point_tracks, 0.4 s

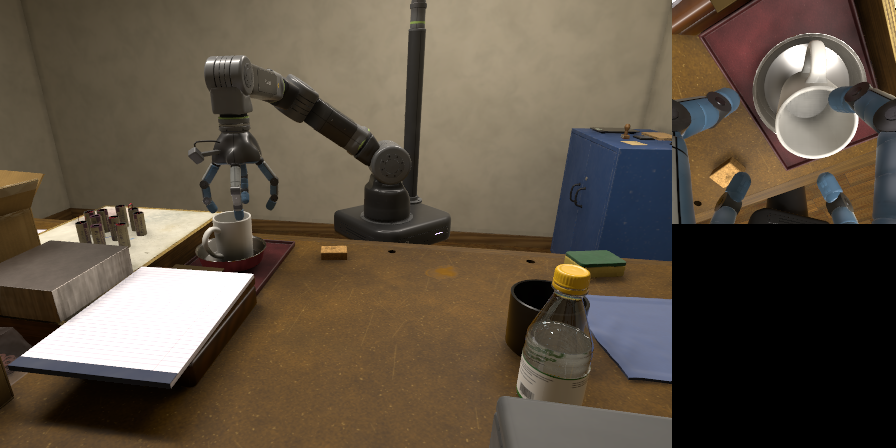R -194 -40 872, 2 95 33, -11 -32 94, 97, tips 0 -57 147, 58 0 147, 0 56 147, -56 0 147. Camera 404, -1 -94 -34
0: (235.6, 145.5, 0.833)
1: (238.0, 212.3, 0.817)
2: (243.9, 196.4, 0.928)
3: (0.000, -0.057, 0.147)
4: (0.058, 0.000, 0.147)
5: (0.000, 0.056, 0.147)
6: (-0.056, 0.000, 0.147)

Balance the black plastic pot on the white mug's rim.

0: (280.5, 145.3, 0.786)
1: (284.1, 217.5, 0.754)
2: (284.8, 199.2, 0.888)
3: (0.000, -0.069, 0.147)
4: (0.069, 0.000, 0.147)
5: (0.000, 0.069, 0.146)
6: (-0.069, 0.000, 0.146)
